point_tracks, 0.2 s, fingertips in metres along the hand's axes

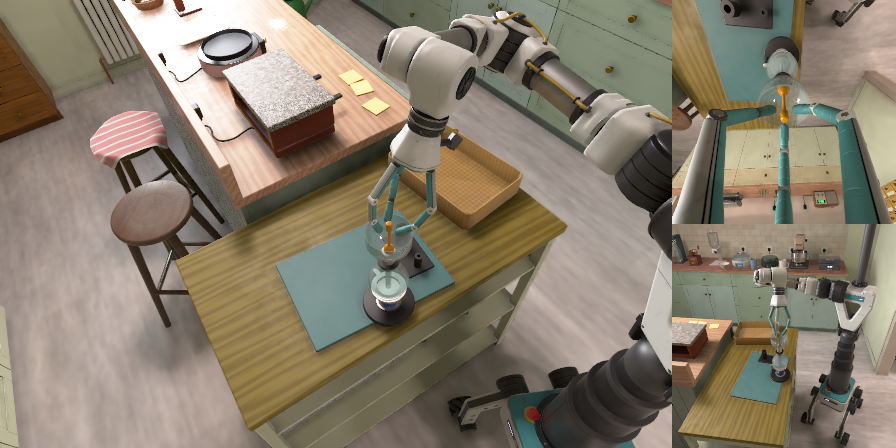R 99 2 799, -19 74 64, 0 65 -76, 28, tips 0 -20 199, 18 10 199, -17 10 199. Base. Camera 955, -9 -61 -78
0: (407.4, 170.9, 0.722)
1: (386.9, 215.7, 0.818)
2: (389.3, 232.6, 0.781)
3 thumb: (0.000, -0.020, 0.199)
4 index: (0.018, 0.010, 0.199)
5 middle: (-0.017, 0.010, 0.199)
base: (0.000, 0.000, 0.000)

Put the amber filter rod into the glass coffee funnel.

0: (407.3, 169.8, 0.720)
1: (386.8, 214.6, 0.815)
2: (389.2, 232.0, 0.778)
3 thumb: (0.000, -0.021, 0.199)
5 middle: (-0.018, 0.011, 0.199)
